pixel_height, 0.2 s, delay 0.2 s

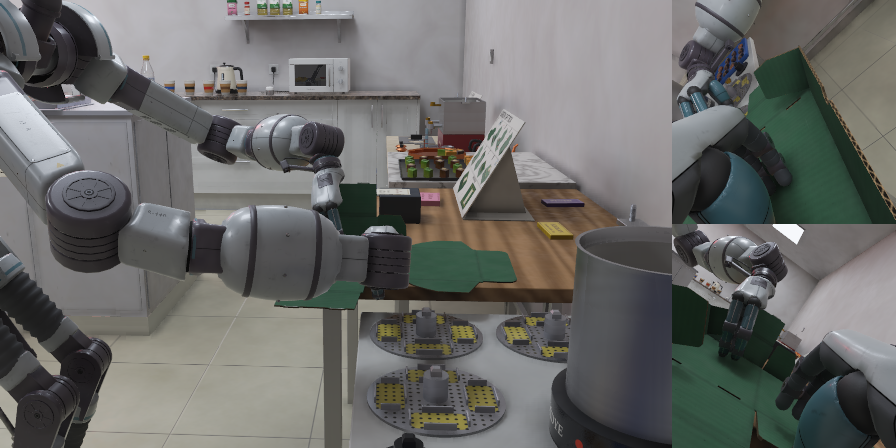R 81 421 1230, 7 80 60, 11 -61 79, 44, tips 21 26 153, 30 90 154, 6 90 155. L -5 418 1449, 22 97 -2, -1 3 100, 44, tips 22 -26 153, 30 -90 154, 6 -90 154. Base. Camera 492, 0 25 97, 100 1 0

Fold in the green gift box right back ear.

R383256109499510514499t501501500i500500500m500500500 L334251057498500501501t507500501i500499500m500500500 B500500500
